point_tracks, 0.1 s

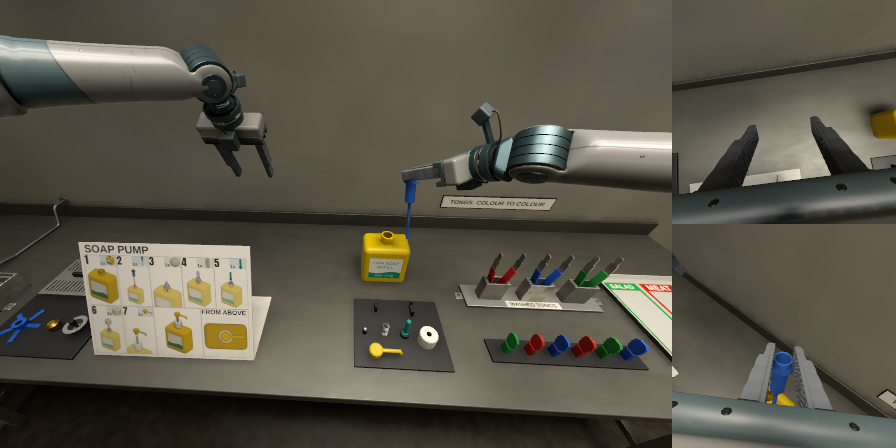R 186 -122 610, -47 -7 88, 84 -34 42, 26. L -215 -139 659, 2 44 90, 100 3 -4, 75. Base. Camera 682, 0 -78 -63
0: (455.7, 166.2, 0.504)
1: (404.7, 175.1, 0.600)
2: (418.2, 170.3, 0.619)
10: (235.8, 135.4, 0.551)
11: (270.8, 170.3, 0.657)
12: (235.2, 169.5, 0.661)
base: (0.000, 0.000, 0.000)

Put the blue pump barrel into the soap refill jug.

0: (443.9, 174.8, 0.528)
1: (395.2, 175.4, 0.617)
2: (405.6, 171.1, 0.635)
